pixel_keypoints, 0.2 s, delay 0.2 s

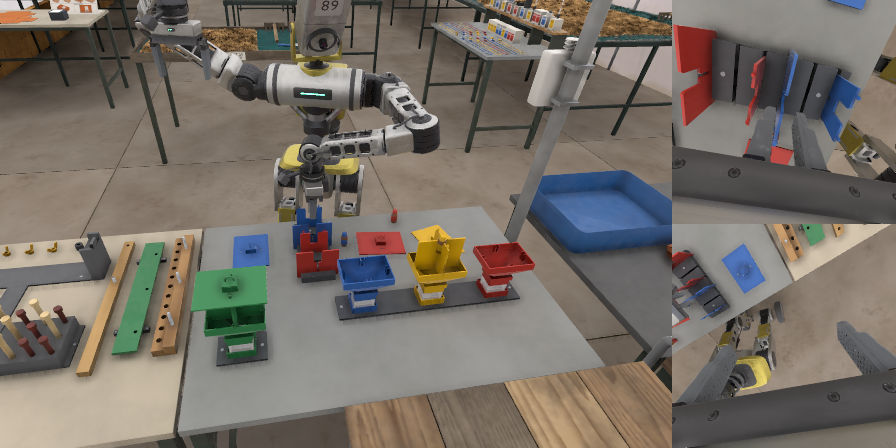R -388 -388 1025, -3 79 61, -99 -9 8, 110. L -71 -35 1192, -3 79 61, -16 -61 78, 20. Base. Camera 1651, 3 -79 -61

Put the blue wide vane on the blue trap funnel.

L475435508 B500500500
